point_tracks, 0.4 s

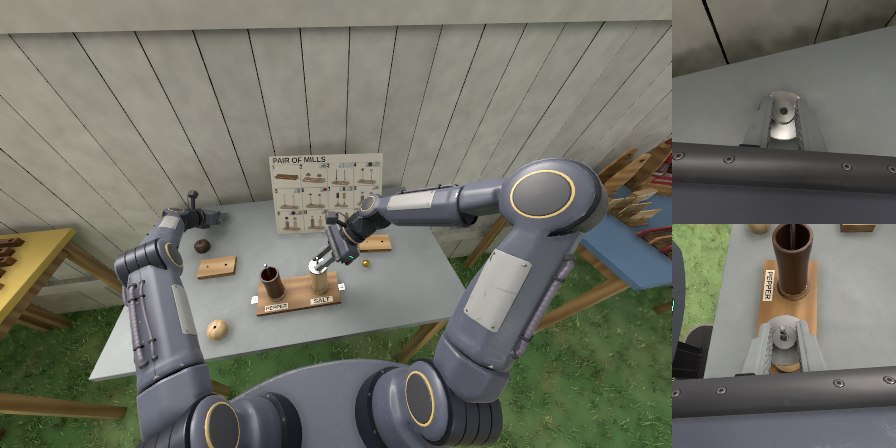R -51 109 635, -68 62 38, -28 -71 65, 23. L -490 -42 953, 19 -14 97, 97 17 -16, 21. Base. Camera 697, 0 -68 -73
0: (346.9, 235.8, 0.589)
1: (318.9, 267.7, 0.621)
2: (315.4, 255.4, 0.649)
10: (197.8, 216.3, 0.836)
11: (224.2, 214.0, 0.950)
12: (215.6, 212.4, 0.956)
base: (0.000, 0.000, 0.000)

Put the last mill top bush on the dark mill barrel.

0: (346.9, 236.2, 0.591)
1: (318.1, 264.5, 0.630)
2: (316.4, 258.8, 0.643)
10: (197.9, 216.4, 0.837)
11: (222.1, 213.7, 0.952)
12: (217.9, 212.9, 0.955)
